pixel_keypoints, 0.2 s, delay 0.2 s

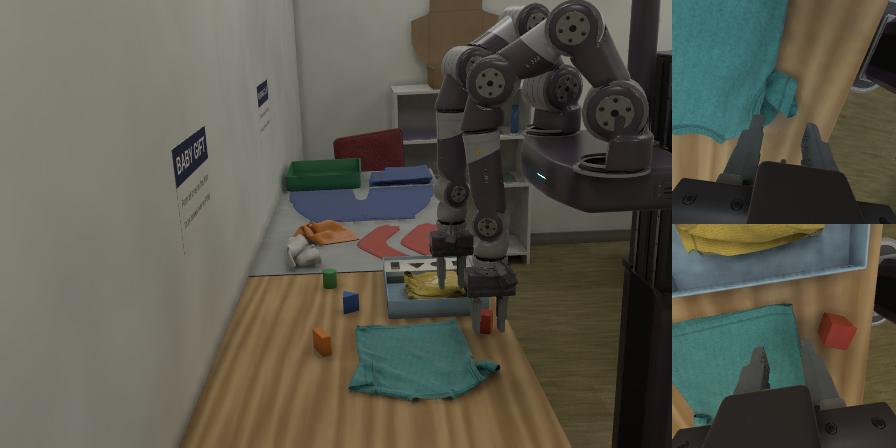R 272 138 1612, 5 96 29, 100 -5 0, 34. L 314 208 1406, 5 95 30, 100 -5 0, 40. Base. Camera 734, -5 -96 -29

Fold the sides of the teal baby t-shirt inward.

R613536507602608507625606507 L651594508665673508636675508 B500500500
